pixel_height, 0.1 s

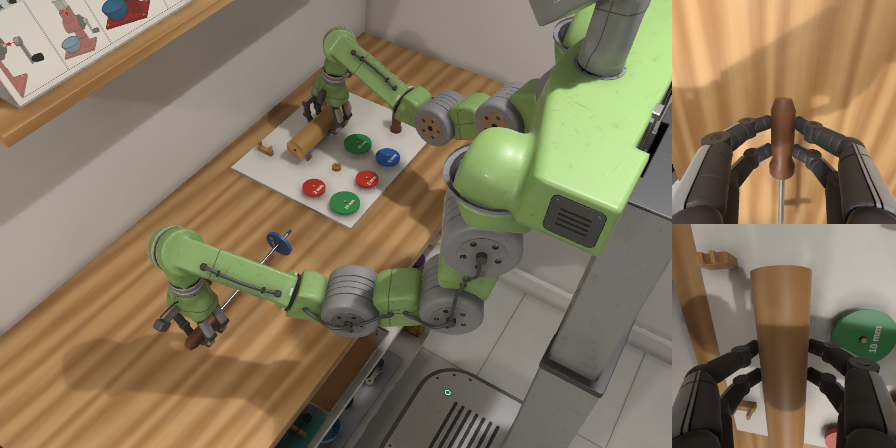R -20 1105 1356, -15 98 10, 81 18 -55, 47, tips 19 -32 146, 18 31 146, -18 31 146, -18 -32 146. L -253 1095 707, 2 100 4, -83 0 56, 20, tips 18 16 146, 18 -19 146, -18 -18 146, -18 16 146. Base. Camera 1171, 1 74 67, 100 -1 0

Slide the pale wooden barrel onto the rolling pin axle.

R324123087504499500485t500524492i500466488m500466487r500535487 L201328076500500500485t500477489i501535481m501532484r501471486 B500500500
